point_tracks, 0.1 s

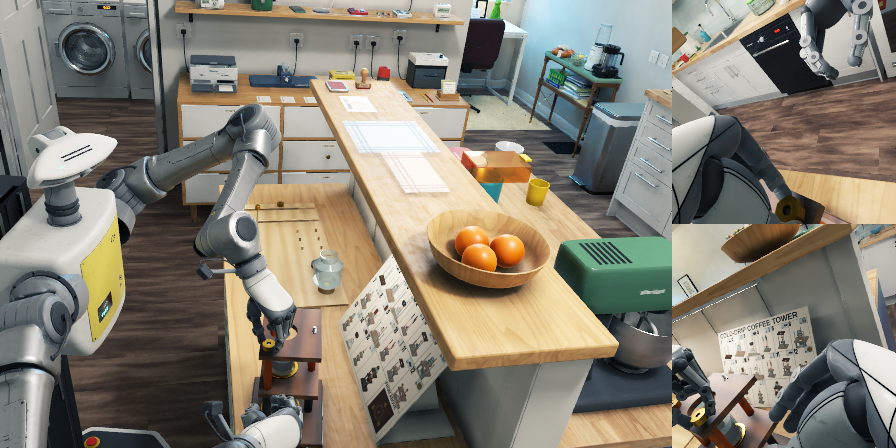R -122 317 1022, -31 -1 95, 95 -9 31, 19, tips 16 33 134, 25 69 135, 6 68 135, -11 69 131. L -135 238 1185, -8 85 52, -81 -36 47, 9, tips 16 -33 134, 16 -69 136, 7 -47 73, -11 -44 64. Base. Camera 1888, 8 -86 -50
0: (280.3, 430.2, 0.908)
1: (253.5, 408.5, 1.016)
2: (275.7, 404.3, 1.028)
3: (0.016, 0.033, 0.134)
4: (0.025, 0.069, 0.135)
5: (0.006, 0.068, 0.135)
6: (-0.011, 0.069, 0.131)
10: (269.0, 294.3, 1.122)
11: (262.2, 338.3, 1.191)
12: (273.0, 344.9, 1.178)
13: (0.016, -0.033, 0.134)
14: (0.016, -0.069, 0.136)
15: (0.007, -0.047, 0.073)
16: (-0.011, -0.044, 0.064)
base: (0.000, 0.000, 0.000)

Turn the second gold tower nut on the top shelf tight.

0: (280.0, 430.1, 0.908)
1: (253.1, 408.4, 1.015)
2: (275.4, 404.2, 1.028)
4: (0.025, 0.068, 0.136)
10: (269.4, 294.0, 1.123)
11: (265.9, 338.5, 1.192)
12: (269.4, 344.8, 1.177)
13: (0.016, -0.046, 0.130)
14: (0.018, -0.054, 0.131)
15: (0.007, -0.047, 0.070)
16: (-0.011, -0.045, 0.061)
